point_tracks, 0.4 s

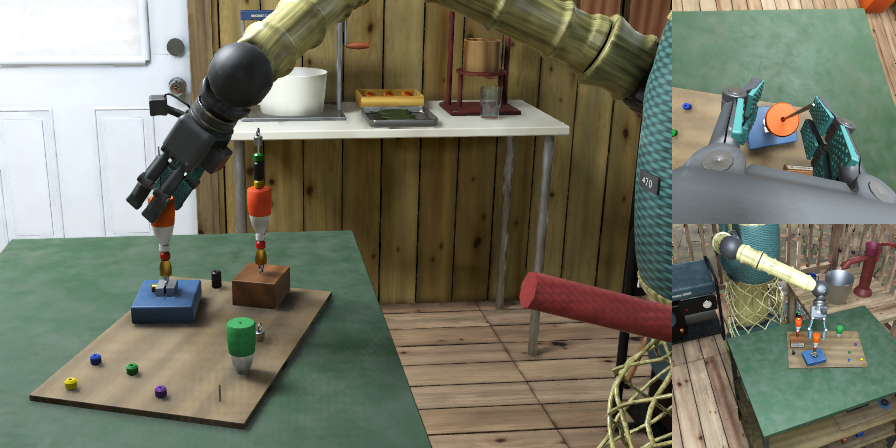R -258 -39 1261, -57 69 44, 35 -29 89, 57. Camera 531, 0 -95 -30
0: (198.7, 135.3, 1.208)
1: (143.1, 203.3, 1.226)
2: (171.3, 189.6, 1.295)

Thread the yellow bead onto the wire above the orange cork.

0: (204.2, 130.5, 1.205)
1: (148.4, 198.8, 1.223)
2: (175.9, 185.4, 1.292)
